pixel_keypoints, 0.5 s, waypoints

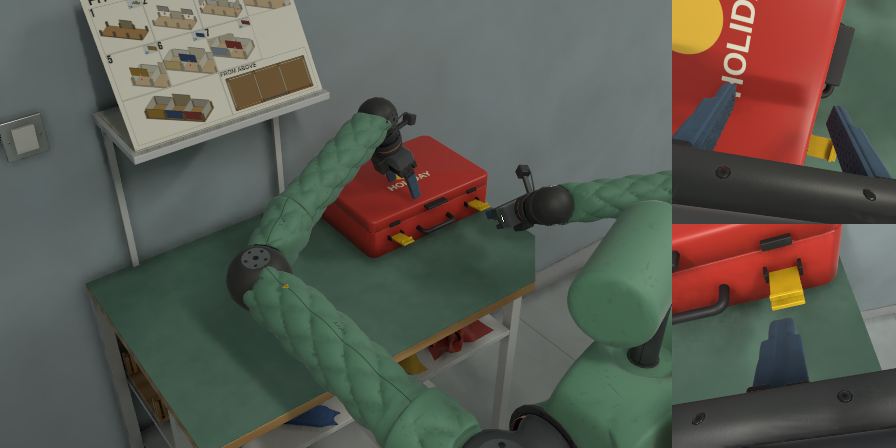R 367 -24 1932, -44 7 90, 83 -35 43, 0. L 155 -91 1898, 32 65 69, 56 46 -69, 80. Camera 1978, -3 -81 -58

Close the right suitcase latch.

R688485511651495509659489511 L557370536584437536558410534
